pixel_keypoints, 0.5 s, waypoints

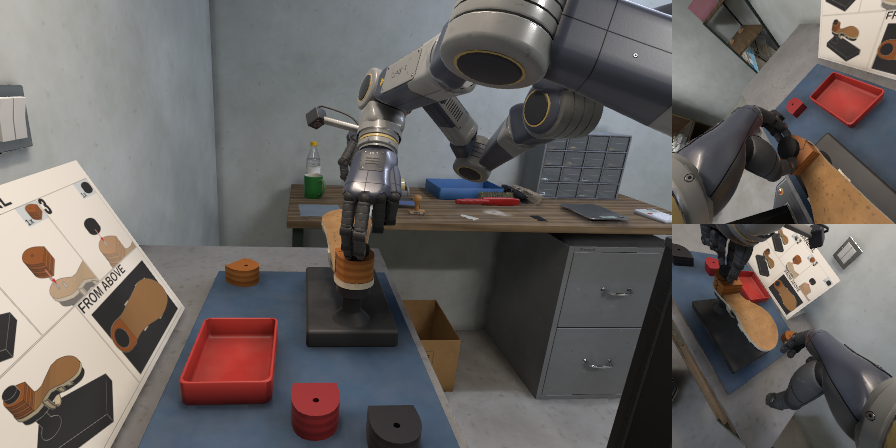R 67 -90 856, -4 95 30, -84 13 -52, 69, tips 15 5 125, 24 89 125, 6 89 125, -10 40 67, -21 39 60. L 30 30 618, -5 95 30, 18 -29 94, 31, tips 15 -23 124, 24 -69 125, 6 -69 125, -10 -42 56, -22 -42 51. Base. Camera 1252, 4 -95 -31

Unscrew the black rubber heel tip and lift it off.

R536340499548429498515434501t500499500i500500500m500500500r500500500l500500500 L524406498518523488521536509t502486497i500507498m500505498r500500500l500500500 B500500500
